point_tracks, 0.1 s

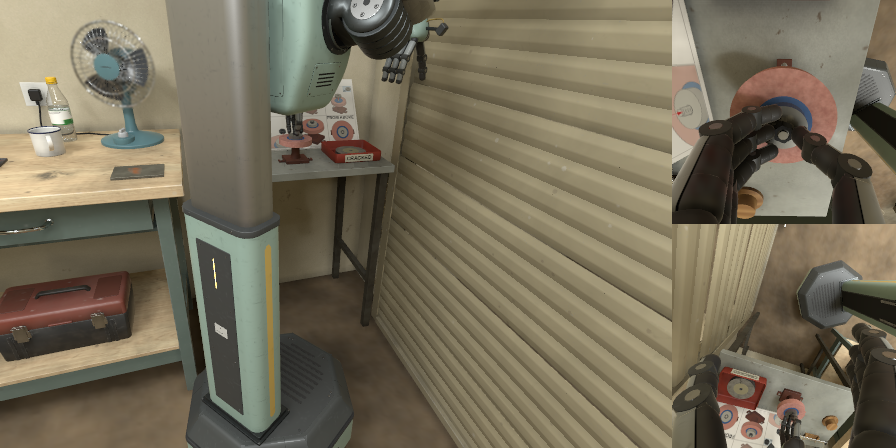R 197 -405 1033, -7 89 45, -69 29 -67, 126, tips 0 -75 145, 23 74 147, 0 74 147, -23 74 147. L -150 -352 1419, -7 88 47, 29 47 -84, 16, tips 0 17 145, 23 -11 145, 0 -17 147, -23 -12 145. Base. Camera 1326, 6 -88 -46
0: (414.1, 24.9, 0.978)
1: (421.4, 73.7, 1.081)
2: (391.4, 75.3, 0.984)
3: (0.000, -0.075, 0.145)
4: (0.023, 0.074, 0.147)
5: (0.000, 0.074, 0.147)
6: (-0.023, 0.074, 0.147)
10: (295.8, 95.8, 1.363)
11: (296.0, 130.3, 1.404)
12: (294.1, 127.8, 1.434)
13: (0.000, 0.017, 0.145)
14: (0.023, -0.011, 0.145)
15: (0.000, -0.017, 0.147)
16: (-0.023, -0.012, 0.145)
base: (0.000, 0.000, 0.000)

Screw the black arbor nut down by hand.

0: (414.2, 24.9, 0.978)
1: (421.4, 73.7, 1.081)
2: (391.4, 75.3, 0.984)
10: (295.6, 95.7, 1.364)
11: (295.9, 130.2, 1.404)
12: (294.3, 127.7, 1.435)
13: (0.000, 0.018, 0.145)
14: (0.023, -0.013, 0.145)
15: (0.000, -0.018, 0.147)
16: (-0.023, -0.013, 0.145)
